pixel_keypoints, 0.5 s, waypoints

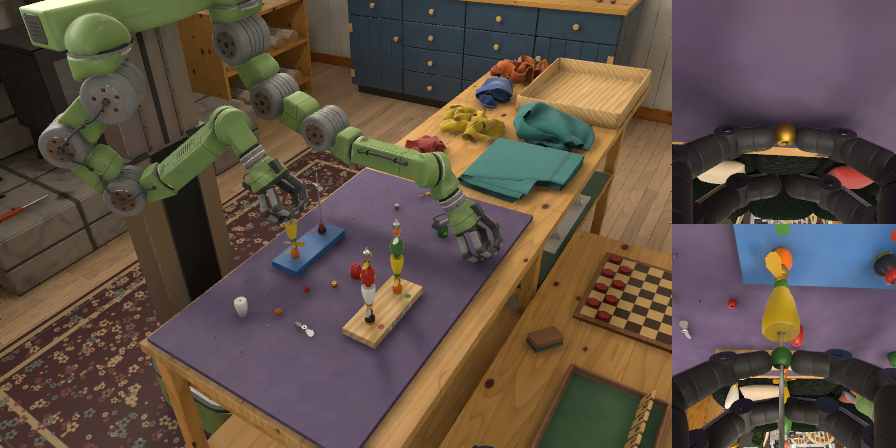R -90 -20 1315, 58 80 14, 53 -51 68, 11, tips 19 -15 131, 18 12 130, -18 7 130, -18 -7 130. L 369 74 1357, 59 79 15, 51 -52 68, 11, tips 19 14 131, 18 -13 131, -18 -9 131, -18 9 131. Base. Camera 1679, -7 -82 -57

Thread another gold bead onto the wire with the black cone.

R430430505457499503466486508t500494500i500506500m500509500r500491500 L625486501654541499651549503t500498499i500502499m500502500r500498500 B500500500
